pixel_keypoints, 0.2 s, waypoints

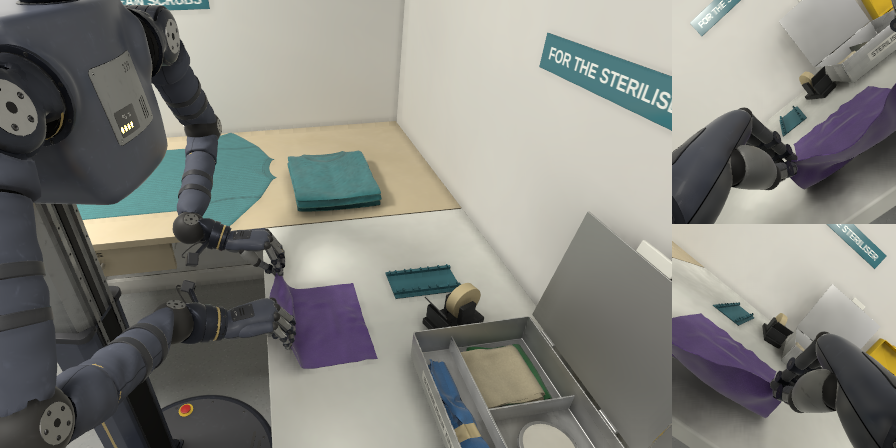R -103 217 884, 50 61 62, 80 -59 -6, 0, tips 14 42 125, 22 48 125, 4 50 126, -12 47 121, -28 49 109. L -139 109 1052, 53 71 47, -85 44 29, 0, tips 16 -41 125, 22 -51 126, 4 -48 126, -12 -47 122, -28 -49 109. Base. Camera 1611, -1 -83 -56

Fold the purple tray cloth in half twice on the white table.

R419607494449660496458652496t502511497i499495498m500498498r500500500 L417507496441565497448560498t500488496i499508497m500504499r500500500l500499500 B500500500
